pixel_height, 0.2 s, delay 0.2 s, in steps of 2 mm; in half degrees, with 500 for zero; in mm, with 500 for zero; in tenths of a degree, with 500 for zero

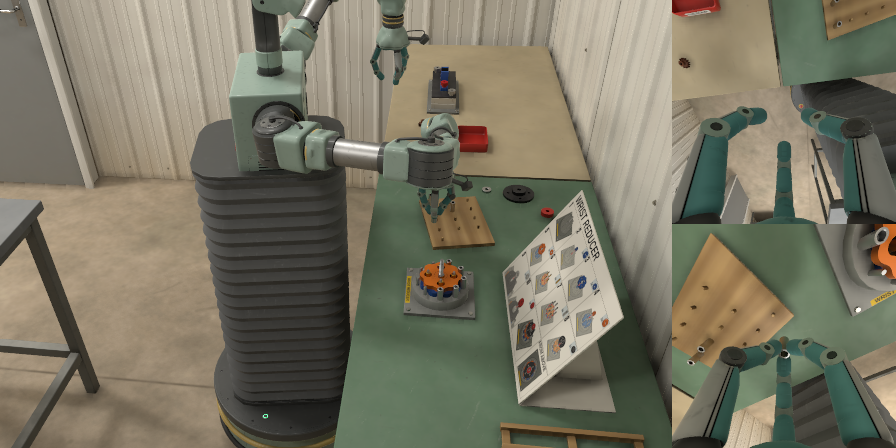R 226 992 1412, 0 100 0, -95 0 -31, 8, tips 0 -11 146, 10 6 146, -12 7 146. L 137 769 1787, 0 100 0, 25 0 -97, 45, tips 0 31 147, 27 -15 147, -27 -15 147. Base. Camera 1965, -2 59 81, 100 4 0

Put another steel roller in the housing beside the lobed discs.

R434230494500500500492t500510495i487492492m512493493 L391075598500500500499t500500500i500500500m500501500 B500500500
